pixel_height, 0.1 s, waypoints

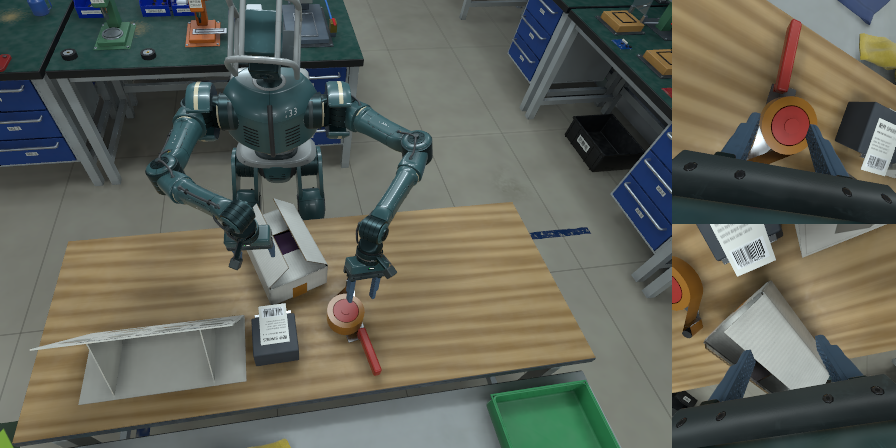R -164 956 637, 8 98 18, -99 9 -5, 78. L 124 1037 562, -7 91 -40, -93 -21 -30, 59. Base. Camera 1167, 4 79 61, 100 -5 0

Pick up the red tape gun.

R257255211493486502500 L360303120498500492500 B500500500
